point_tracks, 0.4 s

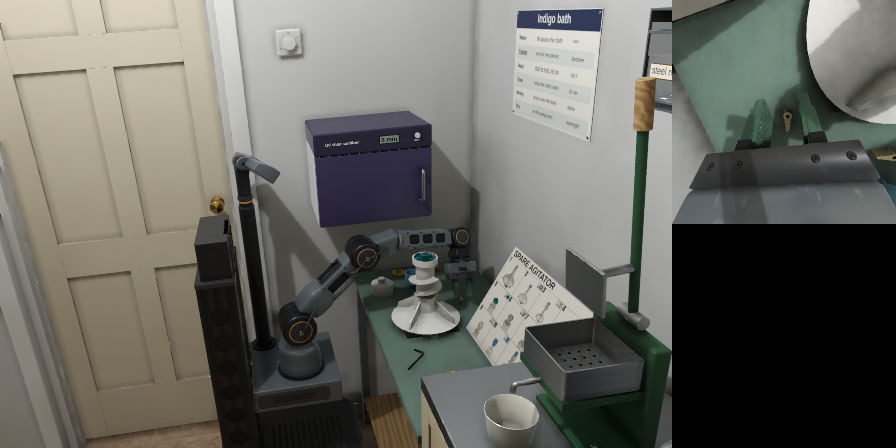R 427 233 1859, 9 99 -6, -99 9 -6, 34. Base. Camera 963, -6 -93 -36
0: (458.3, 256.6, 1.867)
1: (470.0, 291.5, 1.861)
2: (454.2, 293.0, 1.858)
base: (0.000, 0.000, 0.000)

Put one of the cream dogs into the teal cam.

0: (457.7, 261.1, 1.878)
1: (467.9, 295.9, 1.871)
2: (455.2, 297.2, 1.869)
